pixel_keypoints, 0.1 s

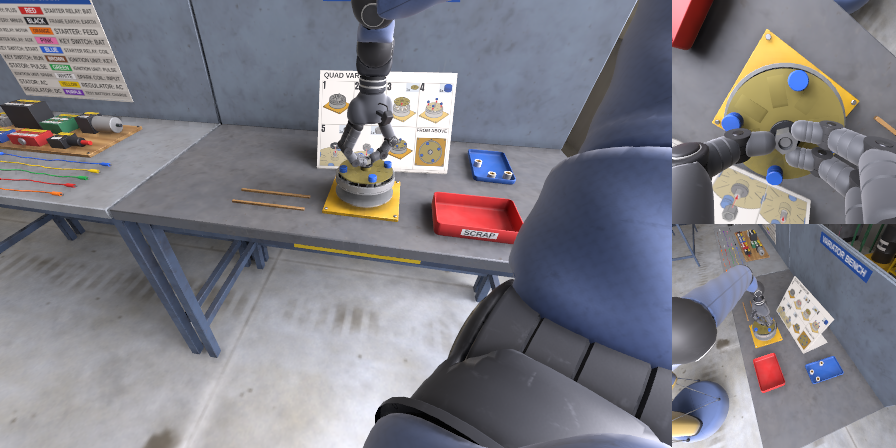R 80 -164 786, -1 77 63, -94 22 -27, 12, tips 0 -20 159, 15 16 160, -15 13 161. Base. Head -43 39. Camera 483, 0 -78 -63

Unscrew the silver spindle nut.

R533338500532404501527407499t500511494i500493496m500490494 B500500500
